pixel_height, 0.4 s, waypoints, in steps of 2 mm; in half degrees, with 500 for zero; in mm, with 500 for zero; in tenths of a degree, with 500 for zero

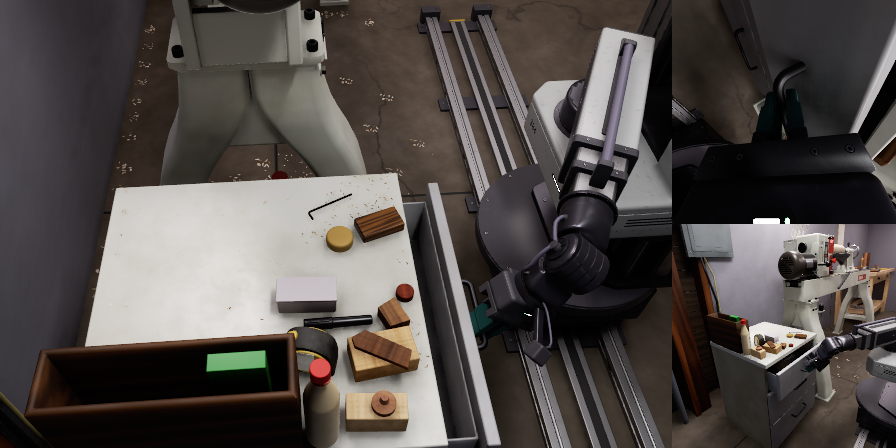R 224 848 491, -58 81 -6, -81 -58 -7, 10. Base. Camera 1383, 0 77 63, 100 0 0

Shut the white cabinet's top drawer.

R457326267501502499490 B500500500
